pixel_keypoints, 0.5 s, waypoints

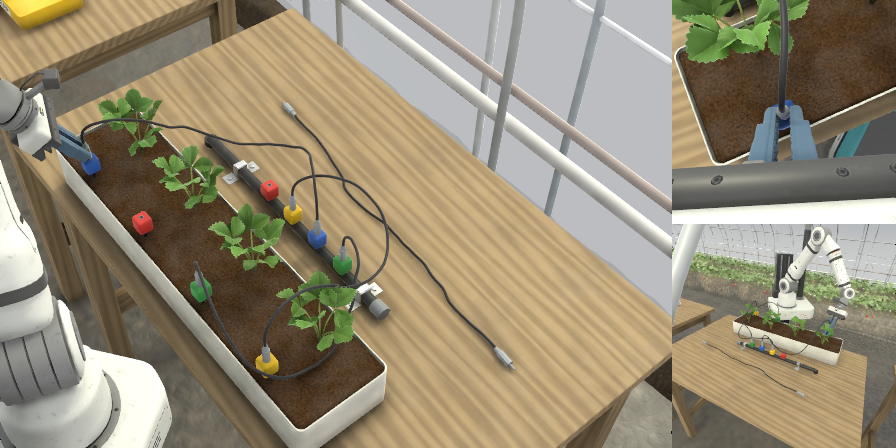R -430 -123 1532, 53 39 75, 33 72 -61, 10. Base. Camera 1252, 1 -64 -77

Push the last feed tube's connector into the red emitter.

R186335496240373499245401493 B500500500
